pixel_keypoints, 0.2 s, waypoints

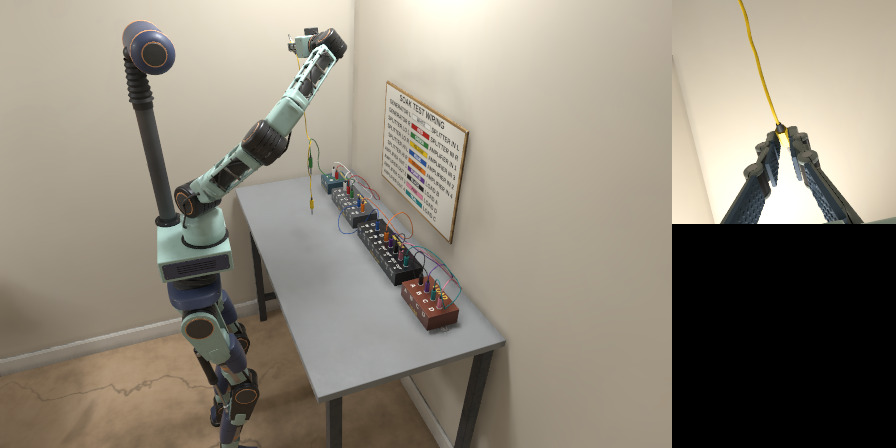R -133 -582 1575, -43 -30 85, -90 26 -36, 14. Base. Camera 1098, 0 -84 -54

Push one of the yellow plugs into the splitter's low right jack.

R473238513462238510456239513 B500500500
